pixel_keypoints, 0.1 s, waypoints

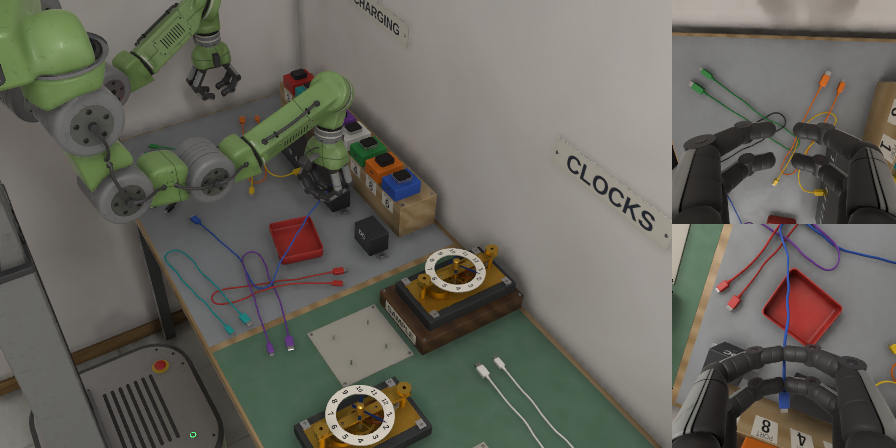R -27 -62 1617, -7 80 60, -82 -39 42, 0, tips 18 -5 131, 18 5 131, -18 7 130, -18 -8 130. L -306 -330 1863, 1 73 68, 87 -34 36, 16, tips 18 16 131, 18 -16 131, -18 -16 131, -18 16 131. Base. Camera 1966, -1 -74 -68

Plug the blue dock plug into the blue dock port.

R512389492510461494505454496t500512491i500481487m500484489r500516489 L374243500384304499374308501t500500500i500500500m500500500r500500500 B500500500
